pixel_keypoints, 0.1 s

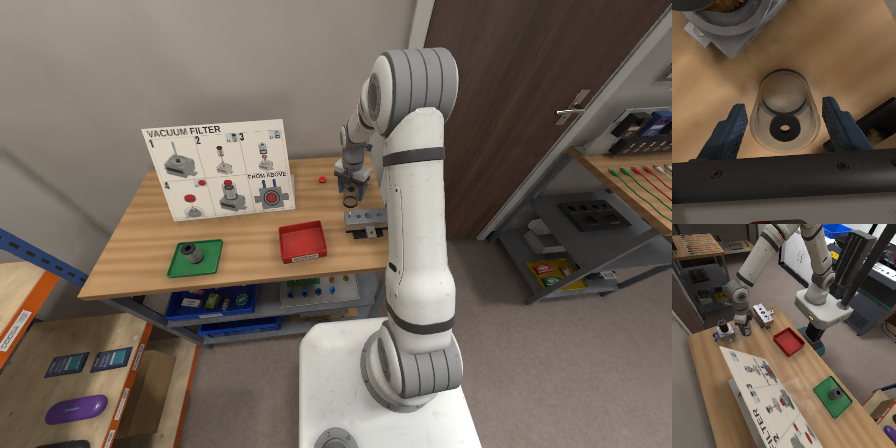R 53 -111 853, 1 62 79, 85 41 -33, 70. Camera 657, 0 -61 -79

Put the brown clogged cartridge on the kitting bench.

R515408489
